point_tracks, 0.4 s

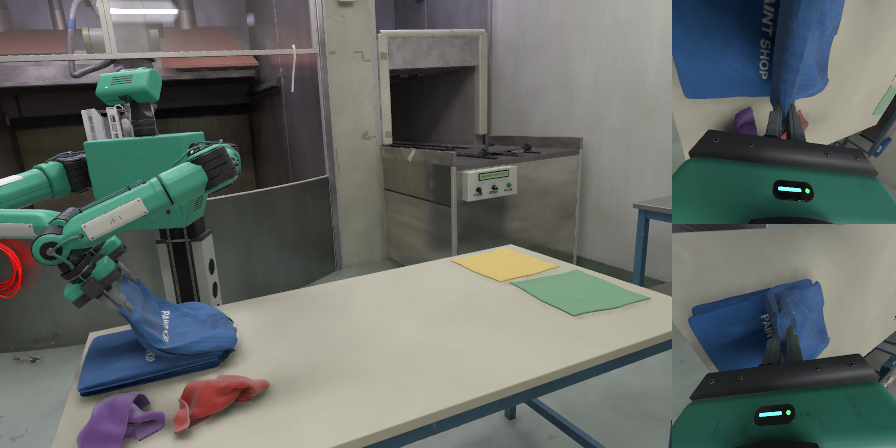R -560 157 1219, 55 74 38, 75 -64 16, 8. L -487 197 1037, 51 73 46, 76 -63 17, 7. Base. Camera 1383, -7 -97 -23
0: (95.3, 249.1, 1.173)
1: (124.3, 284.4, 1.216)
2: (132.8, 277.7, 1.221)
10: (84.1, 273.2, 0.982)
11: (128.9, 304.5, 1.039)
12: (119.0, 312.4, 1.034)
base: (0.000, 0.000, 0.000)

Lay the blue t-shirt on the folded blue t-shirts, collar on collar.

0: (82.2, 268.2, 1.170)
1: (115.8, 300.0, 1.216)
2: (122.9, 293.1, 1.219)
10: (68.3, 296.2, 0.980)
11: (117.2, 322.9, 1.037)
12: (109.1, 330.7, 1.034)
